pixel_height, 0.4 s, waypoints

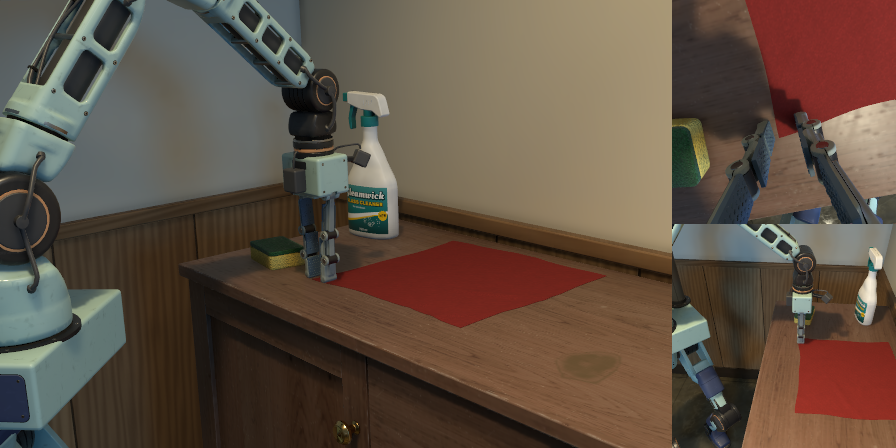R -44 407 1396, 0 100 0, 63 0 -77, 27. Camera 429, -1 24 97, 100 5 0

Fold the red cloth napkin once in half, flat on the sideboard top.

R320269016500500501501
